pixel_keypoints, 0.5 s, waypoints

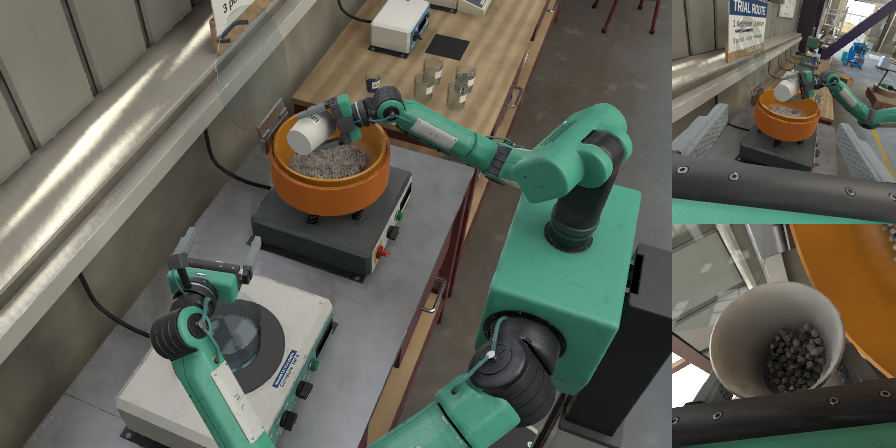R -68 -230 1631, -94 30 15, 33 78 53, 83. L -199 28 1159, 19 -67 72, 98 13 -14, 110. Camera 1438, -1 -67 -74

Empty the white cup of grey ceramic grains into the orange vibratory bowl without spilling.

R518340503467330508476385489 L364597500423530500353515500
